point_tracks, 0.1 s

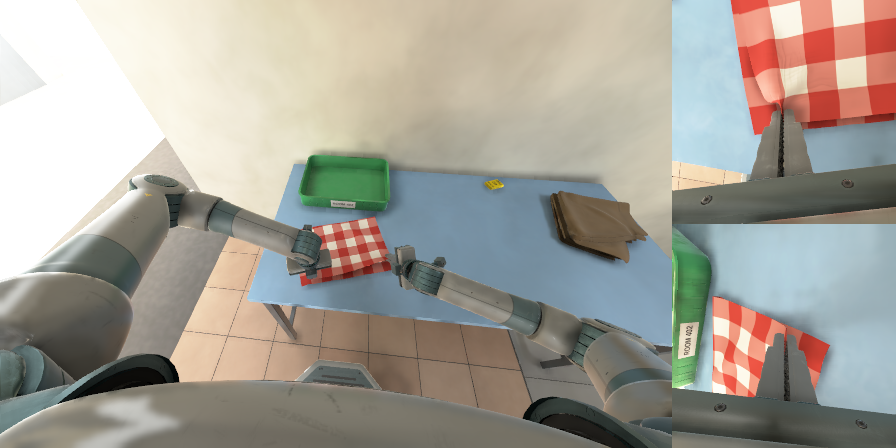R 201 126 843, -15 -7 99, 16 98 9, 2. L -84 181 798, -3 47 88, 98 -18 13, 2. Base. Head 5 52. Camera 779, 0 -61 -79
0: (402.7, 264.3, 0.724)
1: (387.9, 253.5, 0.842)
2: (388.8, 259.2, 0.844)
10: (308.9, 263.2, 0.692)
11: (314.5, 273.1, 0.799)
12: (308.2, 274.4, 0.796)
base: (0.000, 0.000, 0.000)
head: (0.089, 0.909)

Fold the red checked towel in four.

0: (403.4, 268.0, 0.722)
1: (388.5, 255.9, 0.838)
2: (389.3, 262.1, 0.841)
10: (309.2, 267.1, 0.691)
11: (314.4, 276.5, 0.798)
12: (308.8, 277.7, 0.796)
